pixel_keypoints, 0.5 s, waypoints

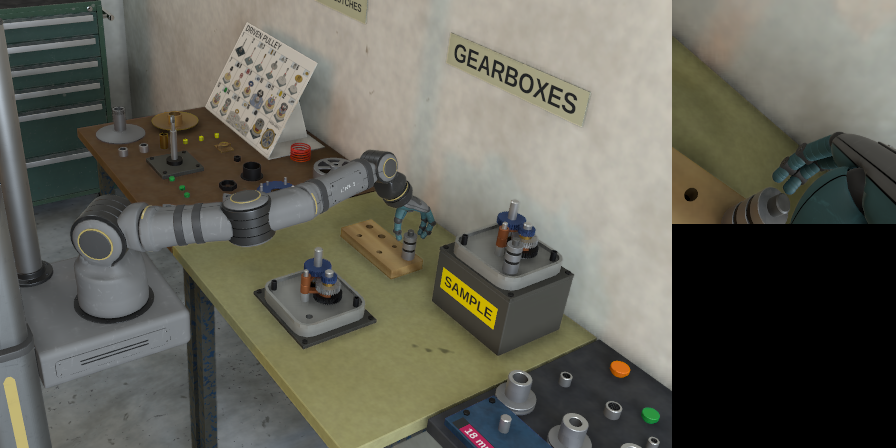R 166 23 1676, -6 86 51, 92 -14 36, 43, tips 13 11 104, 20 67 106, 5 67 105. Base. Camera 947, 6 -86 -51

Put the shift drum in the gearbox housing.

R580446501562519502584514501t499501500i500499500m500500500 B500500500
